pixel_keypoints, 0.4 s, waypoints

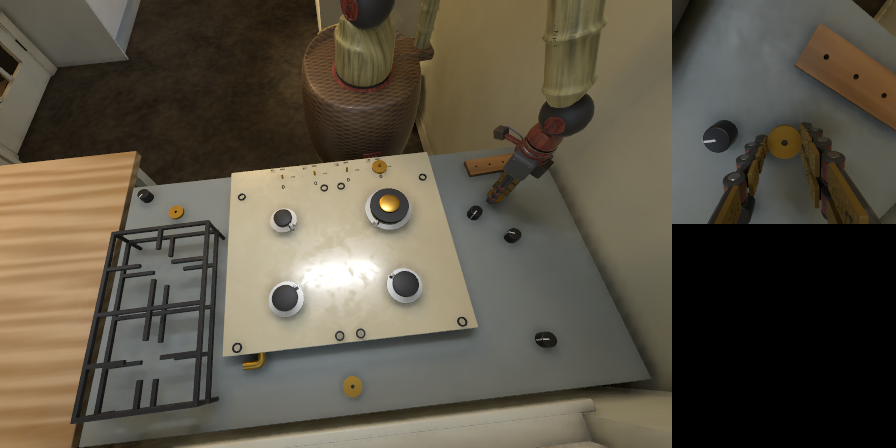R 433 -84 807, 4 43 90, 72 -63 27, 38. Base. Camera 747, -4 -42 -91

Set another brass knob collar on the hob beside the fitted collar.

R659386453631440462645425456 B500500500
